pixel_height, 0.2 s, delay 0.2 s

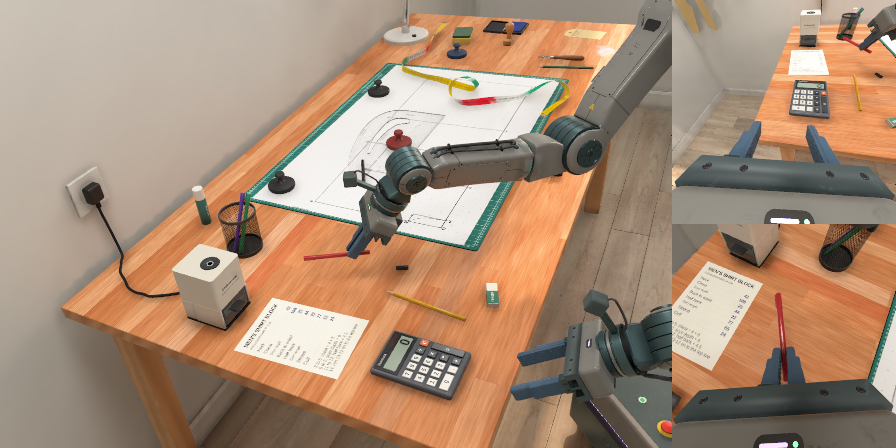R -49 764 978, -56 83 2, -7 -8 99, 8. L 194 728 605, -82 52 24, 36 14 92, 64. Camera 832, -6 58 81, 99 11 0

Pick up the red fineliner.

R369243087508461505492 L496339118484535499468
